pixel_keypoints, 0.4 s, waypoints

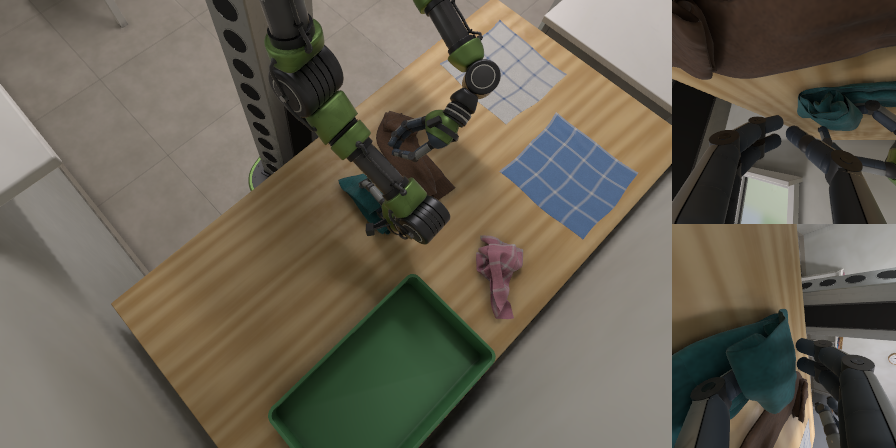R 81 -82 1004, -49 -54 68, -25 -66 -70, 26, tips 0 -22 145, 12 21 147, -12 21 146. L 149 -187 998, -77 27 58, 9 94 -33, 3, tips 0 11 146, 12 -9 146, -12 -10 147. Base. Camera 1750, 1 -33 -94

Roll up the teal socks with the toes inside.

R564493493537466497533443491t500501500i500500500m500500500 L605355500560393499559376501t500501500i500500500m500500500 B500500500
